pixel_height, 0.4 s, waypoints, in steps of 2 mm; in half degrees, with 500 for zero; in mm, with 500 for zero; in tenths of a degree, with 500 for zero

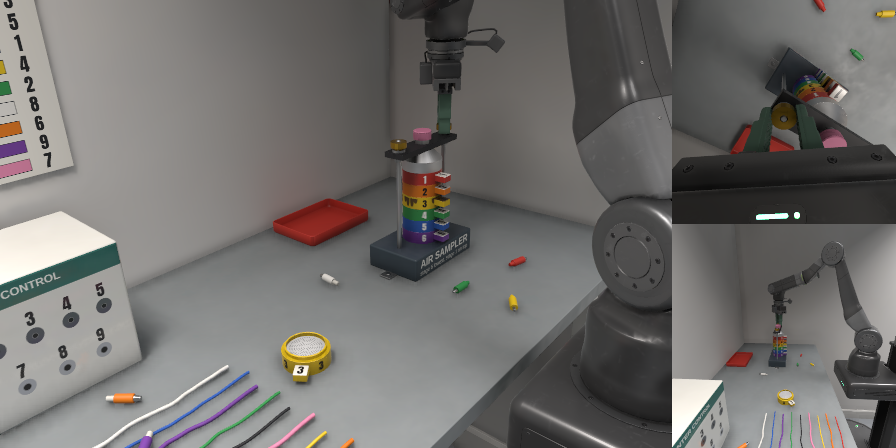R 187 275 1063, 0 100 0, -10 0 -100, 26. Base. Camera 1323, -2 40 92, 100 5 0

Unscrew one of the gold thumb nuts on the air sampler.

R443122525500396501474 B500500500
